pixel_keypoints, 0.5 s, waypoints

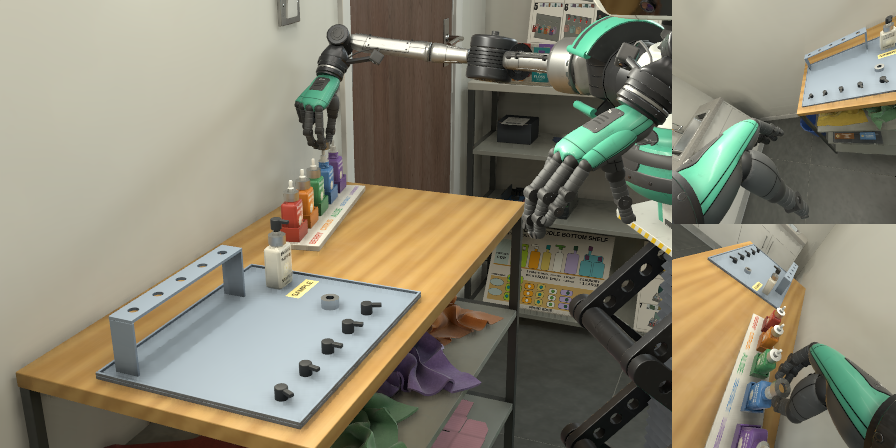R -26 -176 1910, 4 94 35, -53 31 -79, 22, tips 13 26 124, 24 62 126, 6 64 125, -10 43 56, -22 42 51. L 283 -7 1042, 3 94 34, 99 -9 14, 96, tips 15 12 123, 21 -106 124, 4 -106 125, -13 -107 122, -28 -104 102. Base. Camera 636, -3 -94 -34

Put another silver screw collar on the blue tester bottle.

R484314505490394502483399508t503513497i499493498m500493497r500499500l501500500 B500500500
